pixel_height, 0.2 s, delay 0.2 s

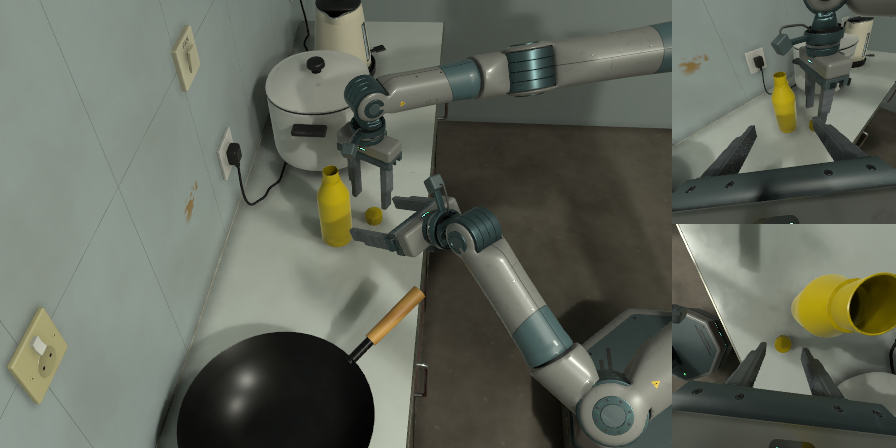R -5 1074 1079, 0 100 -1, -81 0 58, 64. L 7 987 930, -59 50 64, 74 0 68, 104. Camera 1150, -6 73 68, 100 8 0

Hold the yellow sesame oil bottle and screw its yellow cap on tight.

R370197070502500499500 L377218159500500500500
